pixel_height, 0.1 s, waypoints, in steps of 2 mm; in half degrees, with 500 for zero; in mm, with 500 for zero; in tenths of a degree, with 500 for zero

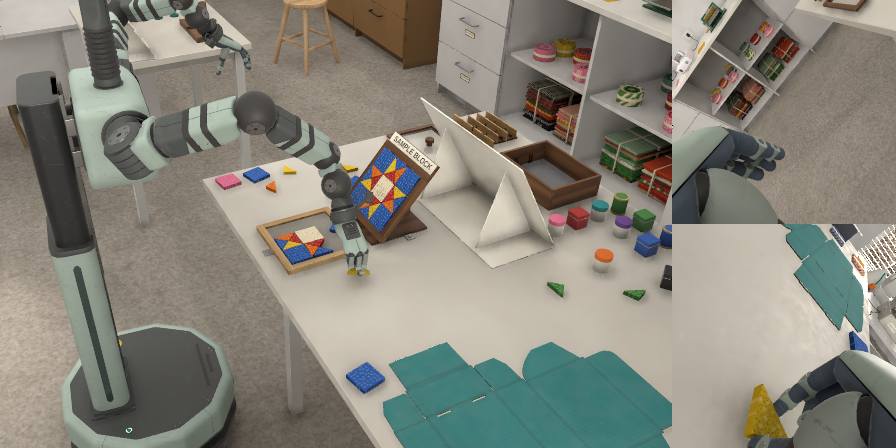R 53 1048 1316, 0 100 1, 38 1 -92, 10, tips 13 23 105, 13 55 106, 6 37 58, -8 35 52. L -313 879 2085, -1 100 0, -86 -1 -50, 81, tips 13 10 103, 18 -89 104, 3 -89 105, -11 -90 102. Base. Camera 1929, 0 57 82, 100 0 0

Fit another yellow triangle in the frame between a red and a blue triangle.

R349250457500447499490t500505499i501494499m500500500r500500500 L232068525500501499500 B500501500
